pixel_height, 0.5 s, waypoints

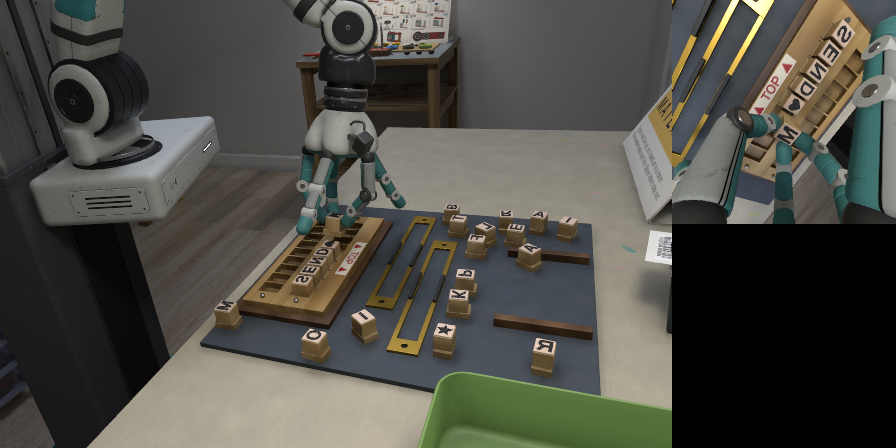R -32 333 695, -17 97 -17, -77 -2 64, 20, tips 0 -19 146, 108 -35 134, 11 16 147, -10 13 146, -108 -35 134. Base. Camera 408, -4 45 89, 100 10 0

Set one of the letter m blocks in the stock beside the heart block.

R338226054499501499498t500502499i503500498m500499499r500500500l497499498
